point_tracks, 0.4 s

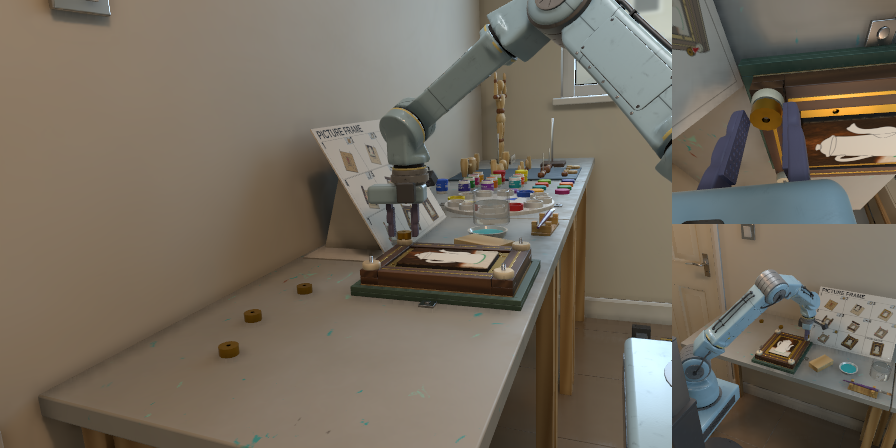R 143 11 1055, 7 98 20, 94 0 -34, 32. Base. Camera 304, -7 -98 -20
0: (408.1, 165.2, 1.031)
1: (397.4, 228.8, 1.064)
2: (424.7, 229.0, 1.046)
base: (0.000, 0.000, 0.000)

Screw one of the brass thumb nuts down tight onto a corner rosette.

0: (408.1, 164.3, 1.039)
1: (397.7, 229.1, 1.058)
2: (423.8, 226.0, 1.068)
